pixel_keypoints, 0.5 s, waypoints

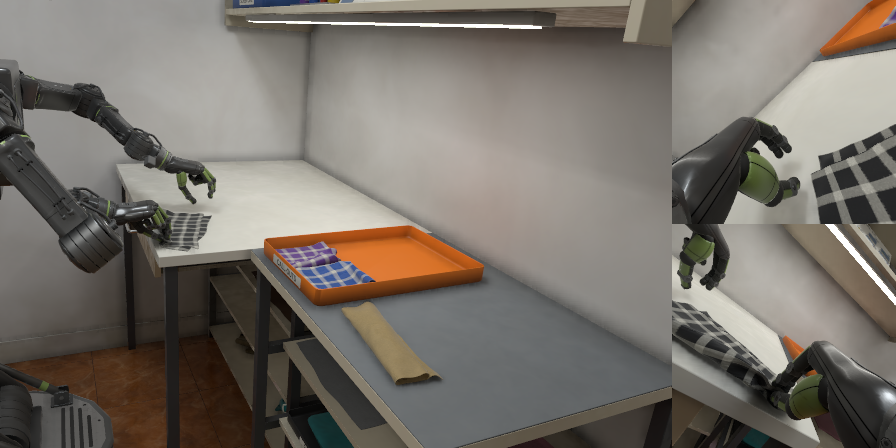R -429 28 1435, 51 71 49, 76 -63 13, 0, tips 16 35 125, 23 50 126, 8 48 126, -10 43 56, -22 42 51. L -395 -81 1685, 27 86 44, -92 37 -16, 34, tips 15 -22 124, 23 -71 126, 6 -72 125, -10 -40 66, -22 -39 60. Base. Camera 1318, 7 -95 -30

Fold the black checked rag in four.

R296461499320523498337503501t498486499i501520500m498523499r500497510l501498509 L350402500356463500375451500t500500500i500500500m500500500r500500499l500501500 B501500500
